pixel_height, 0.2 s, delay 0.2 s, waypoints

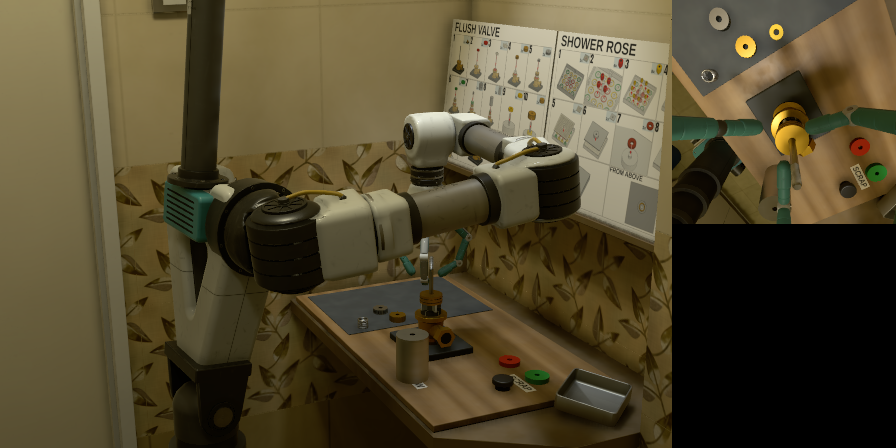R 156 605 1669, 0 100 1, 79 1 -62, 48, tips 0 -31 167, 26 15 168, -26 15 168. Camera 727, -1 27 96, 100 2 0

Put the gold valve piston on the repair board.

R430309085498500500499t500500500i500500500m501500500
